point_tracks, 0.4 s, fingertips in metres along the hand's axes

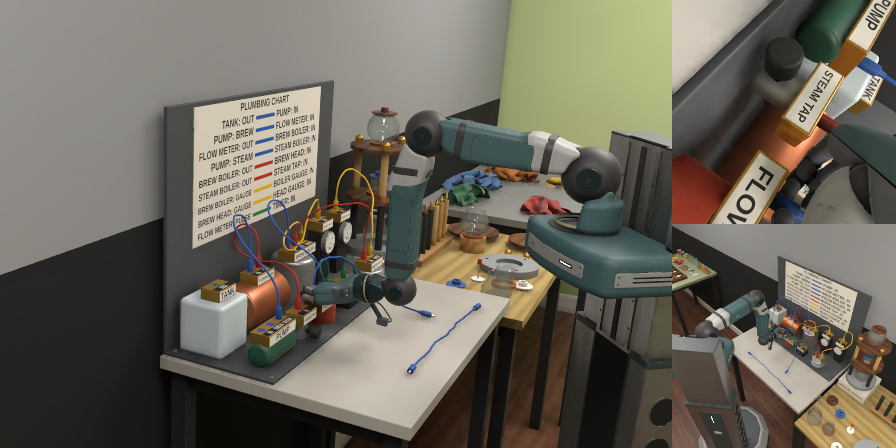R -59 159 1932, -51 -6 86, -86 9 -50, 1, tips 15 35 105, 18 58 108, 7 44 67. Base. Camera 777, 6 -96 -27
0: (335.9, 296.4, 1.829)
1: (314.4, 289.0, 1.938)
2: (306.5, 290.2, 1.927)
3 thumb: (0.015, 0.035, 0.105)
4 index: (0.018, 0.058, 0.108)
5 middle: (0.007, 0.044, 0.067)
base: (0.000, 0.000, 0.000)

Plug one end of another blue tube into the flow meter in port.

0: (335.4, 296.2, 1.829)
1: (316.6, 288.4, 1.941)
2: (303.4, 290.4, 1.923)
3 thumb: (0.018, 0.025, 0.106)
4 index: (0.017, 0.068, 0.107)
5 middle: (0.007, 0.044, 0.073)
base: (0.000, 0.000, 0.001)
